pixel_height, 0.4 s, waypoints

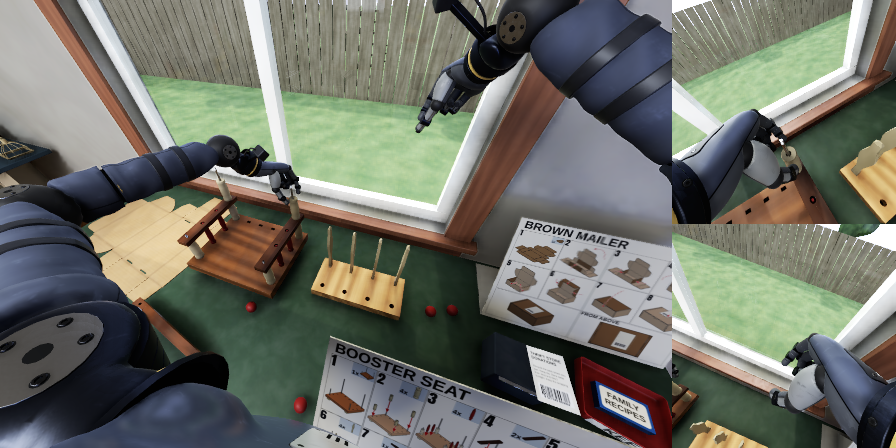R 180 189 491, -35 92 15, 31 -3 95, 25, tips 15 19 124, 15 74 125, 6 43 74, -10 40 66, -22 39 60. L -134 434 546, 34 93 -16, -49 3 -87, 25, tips 15 -19 124, 15 -75 126, 7 -43 74, -10 -40 66, -21 -39 60. Base. Head 24 46. Camera 681, 0 71 70, 100 0 0

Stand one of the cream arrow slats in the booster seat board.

R421119491500500500501t500500500i500500500m500501499r500500500l500501500 L291179305504514501501t500500500m500500500l500500500 B500500500
